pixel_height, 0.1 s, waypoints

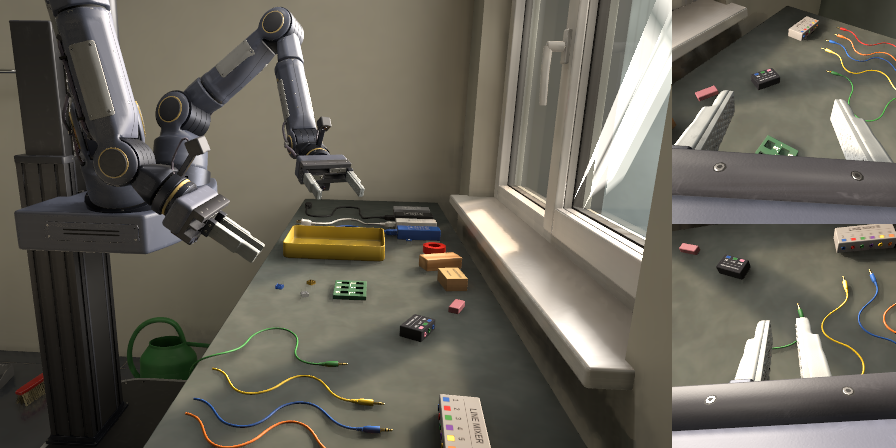R -120 223 732, 83 55 -9, -12 1 -99, 20. L 9 190 1038, 37 34 -87, -92 0 -39, 82. Camera 391, 0 24 97, 100 -2 0

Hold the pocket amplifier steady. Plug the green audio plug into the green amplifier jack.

R287288115500490519500 L366236134510469508500
